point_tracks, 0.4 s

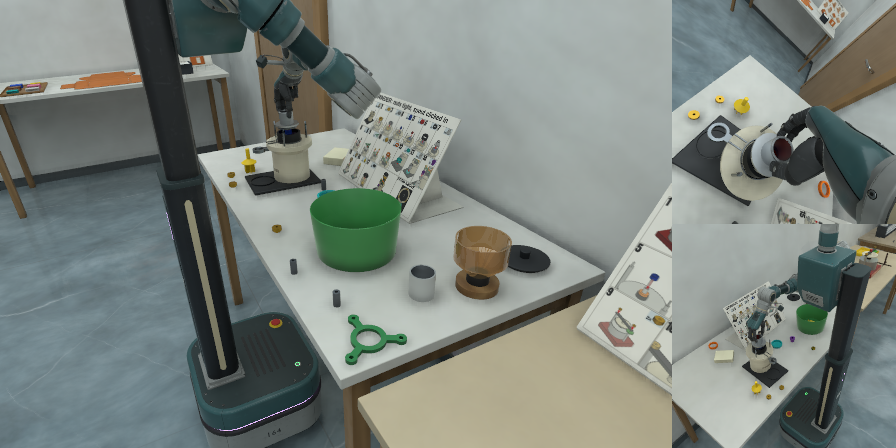R -160 -355 1414, 5 88 46, -45 -40 80, 36, tips 15 20 124, 24 71 126, 6 71 125, -10 43 56, -22 42 51. Base. Camera 1333, -4 -88 -48
0: (280.7, 71.5, 1.358)
1: (287.8, 112.8, 1.392)
2: (281.4, 109.3, 1.437)
3: (0.015, 0.020, 0.124)
4: (0.024, 0.071, 0.126)
5: (0.006, 0.071, 0.125)
6: (-0.010, 0.043, 0.056)
7: (-0.022, 0.042, 0.051)
base: (0.000, 0.000, 0.000)

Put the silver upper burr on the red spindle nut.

0: (281.0, 73.6, 1.362)
1: (287.2, 114.3, 1.400)
2: (282.5, 111.7, 1.434)
3: (0.017, 0.041, 0.119)
4: (0.022, 0.059, 0.123)
5: (0.005, 0.063, 0.122)
